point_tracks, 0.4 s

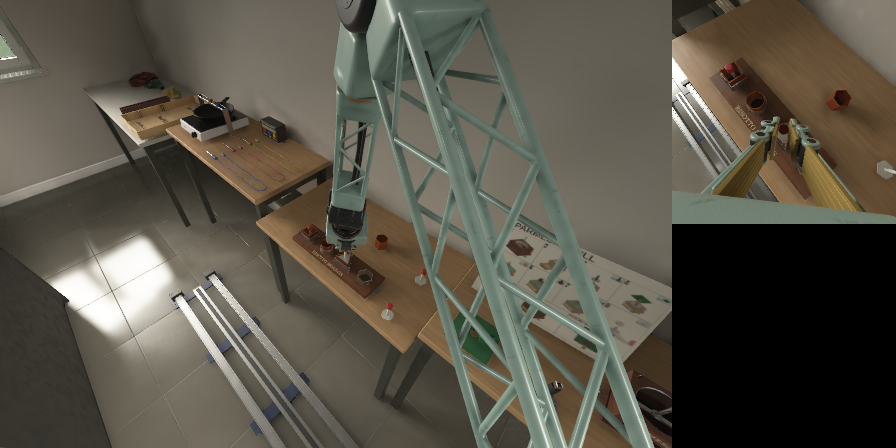R 36 82 1017, 2 34 94, 100 4 -3, 18. Base. Head 14 45. Camera 889, 0 -71 -70
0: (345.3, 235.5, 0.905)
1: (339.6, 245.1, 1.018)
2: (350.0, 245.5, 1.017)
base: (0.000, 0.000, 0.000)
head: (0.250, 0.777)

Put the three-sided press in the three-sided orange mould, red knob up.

0: (345.2, 237.4, 0.911)
1: (340.3, 246.8, 1.024)
2: (349.1, 247.1, 1.023)
